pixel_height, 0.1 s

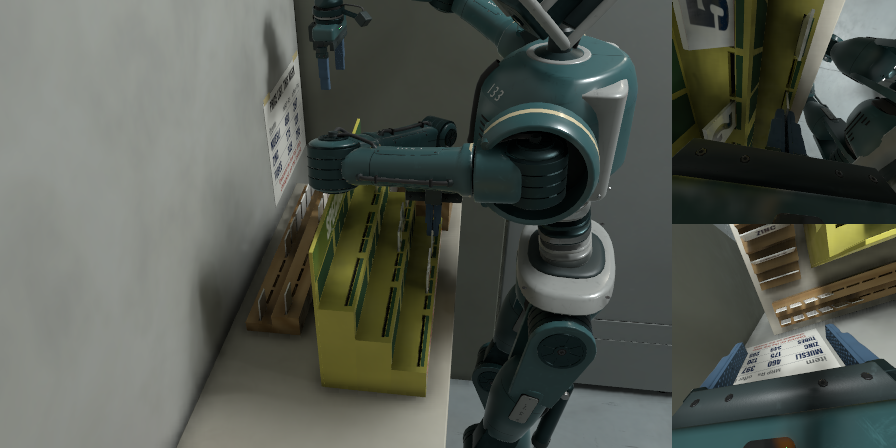R -39 575 1460, 1 100 0, -27 0 -96, 110. L 156 806 1162, -3 99 -11, 98 1 -18, 2. Base. Camera 922, -3 56 83, 100 6 0

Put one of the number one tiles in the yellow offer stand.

R332073347 L431229114500500500498 B500500500
